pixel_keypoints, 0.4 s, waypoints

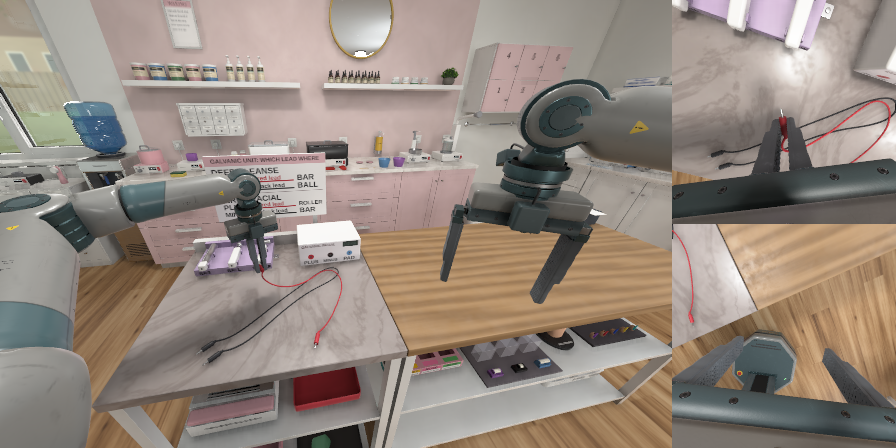R 264 101 387, 0 89 46, 93 17 -33, 128. L -230 130 683, 1 89 46, 81 -28 52, 11. Base. Camera 548, 0 -89 -46

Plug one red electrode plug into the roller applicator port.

R676493500605570500703603500 L412510590422556574415557593 B500500500
